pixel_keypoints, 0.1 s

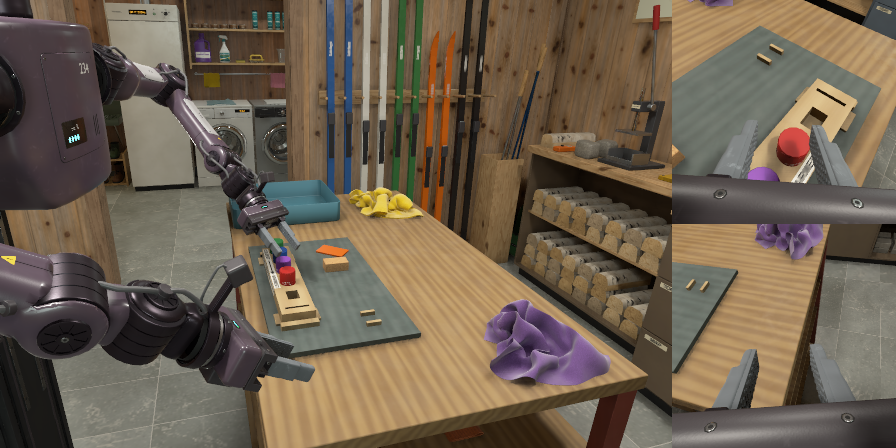R -56 177 596, 67 38 64, 56 31 -77, 45. L -116 54 1060, 59 74 -32, -67 24 -70, 46. Base. Camera 1414, 1 -93 -36

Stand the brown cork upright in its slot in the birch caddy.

R380671500445682500469722500 L427471501446535508466521517 B500500500
